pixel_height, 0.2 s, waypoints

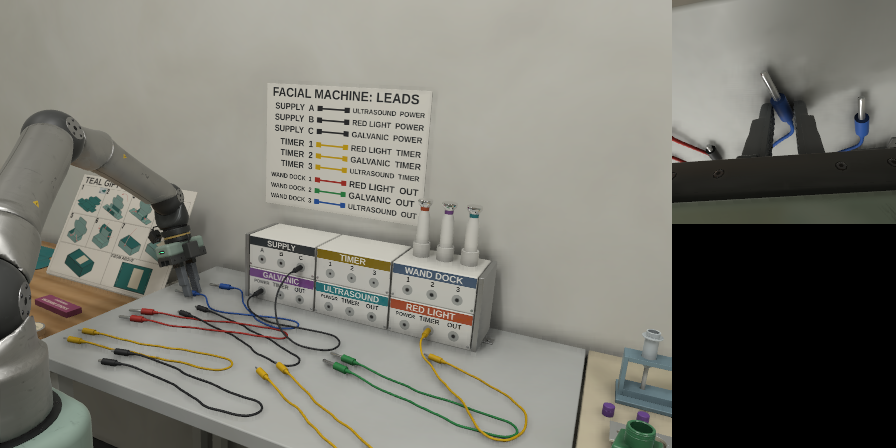R -321 494 1248, 29 94 -16, 51 -1 86, 18. Base. Camera 509, 1 25 97, 100 -4 0

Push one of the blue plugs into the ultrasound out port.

R191289015505500507499 B500500500
